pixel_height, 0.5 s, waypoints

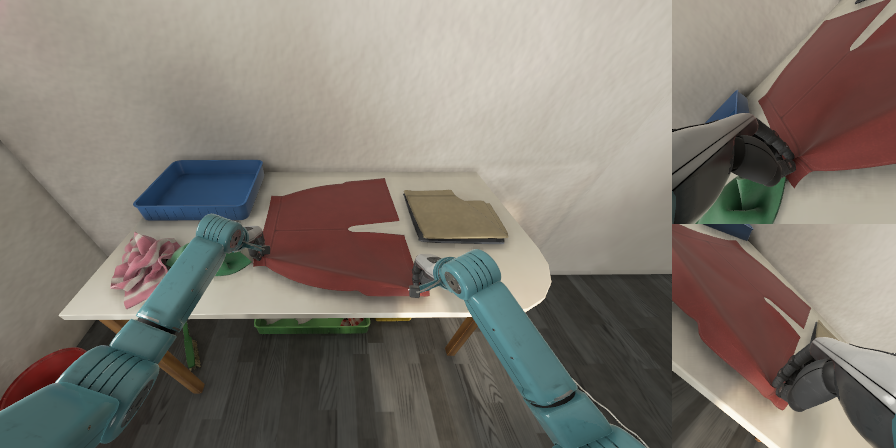R 210 543 364, 0 100 0, -1 0 100, 0, tips 12 47 121, 21 52 124, 3 57 125. L -222 553 474, 0 100 0, 1 0 -100, 0, tips 16 -45 122, 21 -59 126, 4 -55 123. Base. Head 0 42. Camera 601, 0 67 74, 100 0 0

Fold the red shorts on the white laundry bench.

R423292069500500500500t508527484i498480489m501488494 L256261054500500500500t504469482i499527487m501510495 B500500500
